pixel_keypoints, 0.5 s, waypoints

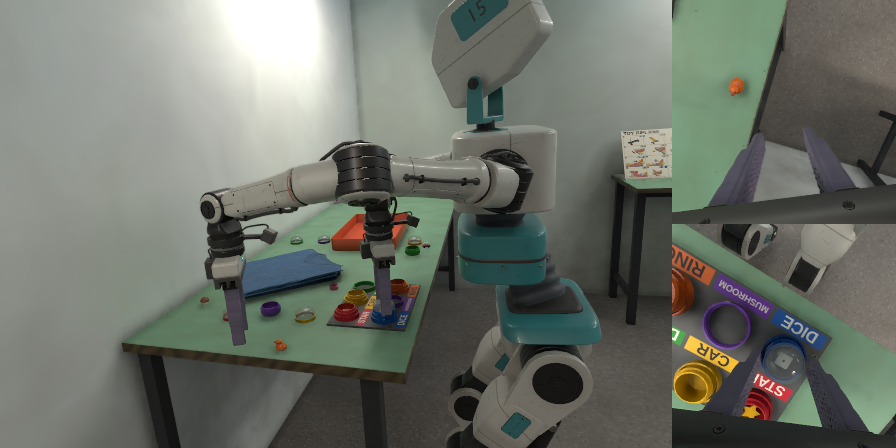R 115 191 1033, 9 97 24, 7 23 -97, 60. L -193 217 865, 9 97 23, 13 22 -97, 50. Base. Camera 485, -9 -97 -24

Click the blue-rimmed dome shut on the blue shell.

R543533495543595495548615494 L396575500402671500406647500 B500500500
